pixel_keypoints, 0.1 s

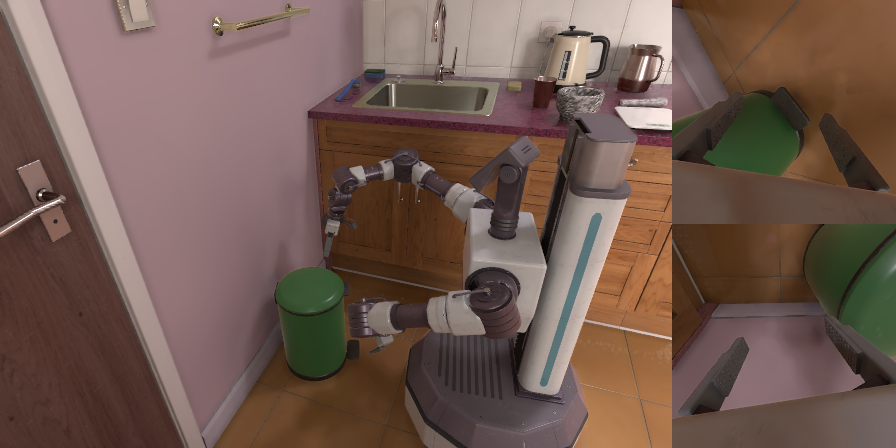R -31 84 1657, -20 81 55, -13 53 -84, 104. L 125 437 1613, -34 46 82, 30 88 -36, 104. Camera 1340, -5 -85 -52

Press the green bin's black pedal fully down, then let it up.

done
